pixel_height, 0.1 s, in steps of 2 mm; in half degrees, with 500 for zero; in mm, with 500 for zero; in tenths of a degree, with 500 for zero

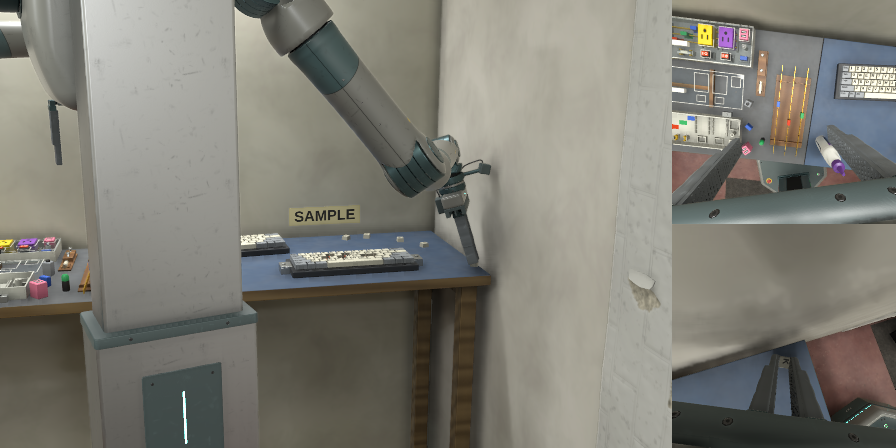R 322 503 1739, 30 95 -7, -23 0 -97, 16. L -547 262 1703, 0 100 0, 89 0 45, 128. Base. Camera 1334, 0 24 97, 100 0 0

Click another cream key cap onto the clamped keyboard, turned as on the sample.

R467244431500486501494 L090156537500500500500 B500500500
